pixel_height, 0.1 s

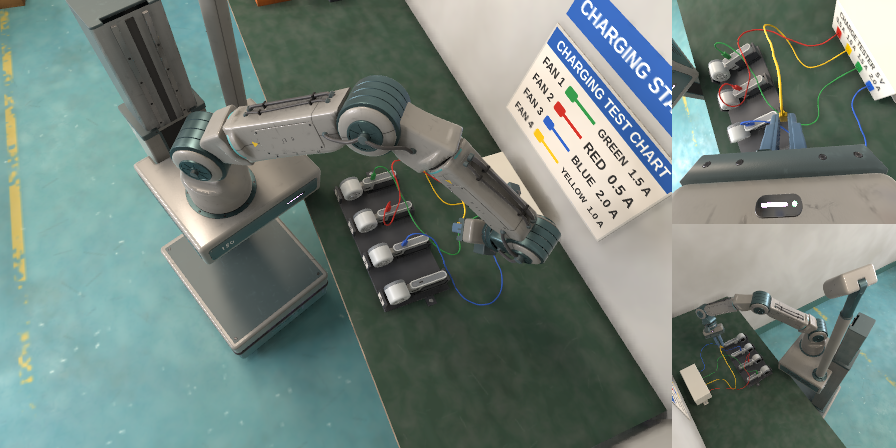R 329 836 400, -22 85 48, 97 23 4, 11. Base. Camera 991, 5 90 43, 100 -6 0

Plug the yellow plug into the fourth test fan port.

R452250141516488493489 B500500500
